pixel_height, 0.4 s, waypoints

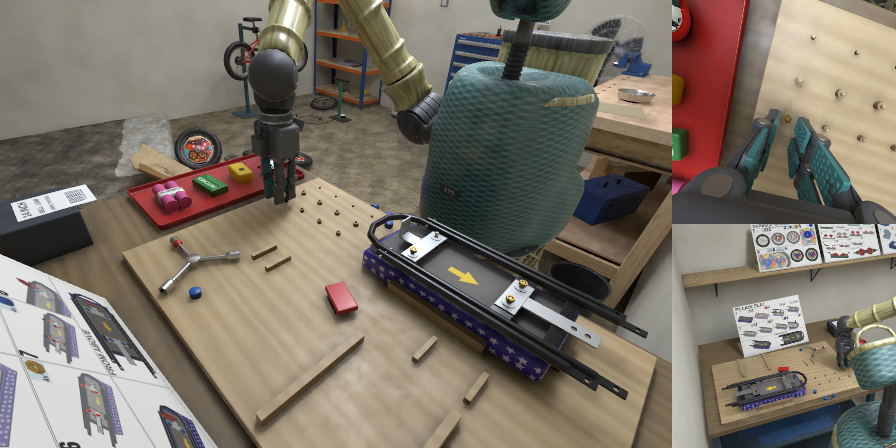R -104 367 660, 1 100 0, 69 0 -72, 22. Camera 415, 3 56 83, 100 -5 0

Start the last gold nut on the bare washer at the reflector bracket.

R279193041
